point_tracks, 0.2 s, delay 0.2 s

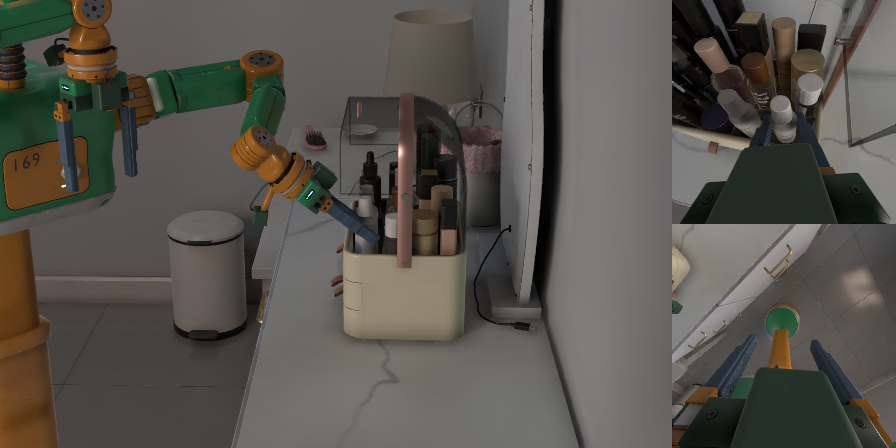R -316 -67 1513, 1 93 36, -74 25 -63, 80. L 50 12 1747, 76 55 36, 19 34 -92, 34. Camera 803, -1 -93 -36
0: (93.2, 86.8, 1.469)
1: (132.4, 165.5, 1.544)
2: (68.0, 181.9, 1.482)
10: (308.0, 187.8, 1.704)
11: (370.7, 236.9, 1.722)
12: (363.3, 225.0, 1.771)

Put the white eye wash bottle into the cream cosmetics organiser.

0: (92.7, 86.8, 1.469)
1: (132.1, 165.5, 1.544)
2: (67.6, 182.0, 1.482)
10: (307.9, 189.5, 1.705)
11: (370.2, 238.2, 1.724)
12: (363.4, 227.1, 1.770)
